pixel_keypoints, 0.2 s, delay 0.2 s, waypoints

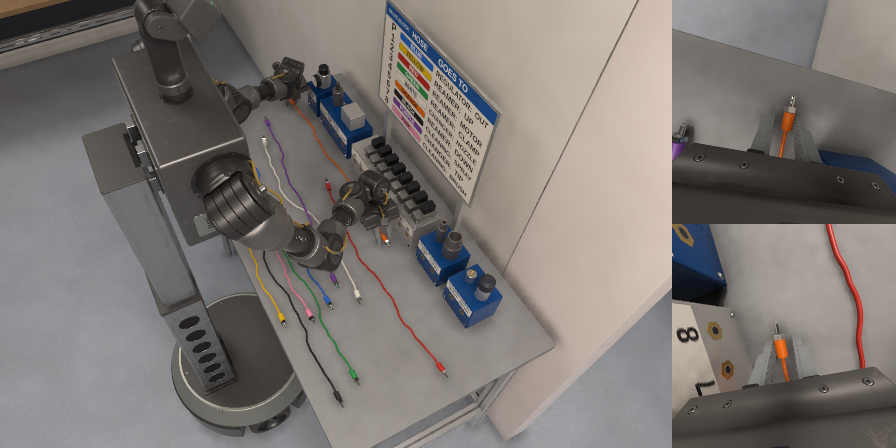R 148 43 1711, 18 75 64, -90 39 -19, 25. L -169 -463 2068, -9 31 95, 88 -42 22, 26. Base. Camera 1437, 0 -58 -82

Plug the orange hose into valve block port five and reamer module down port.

R541476502551517502537526500 L456290501458315500449320500 B500500500
